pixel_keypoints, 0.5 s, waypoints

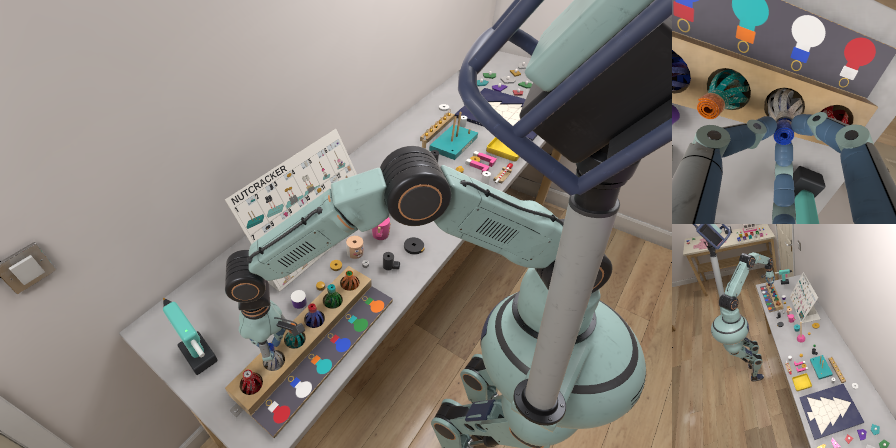R -152 276 969, 6 72 69, -78 47 -41, 17, tips 0 -16 146, 16 8 146, -13 8 147. Base. Camera 970, -6 -71 -70

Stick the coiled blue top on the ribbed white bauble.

R424640506437679502430688508t500502499i497500499m503498499 B500500500
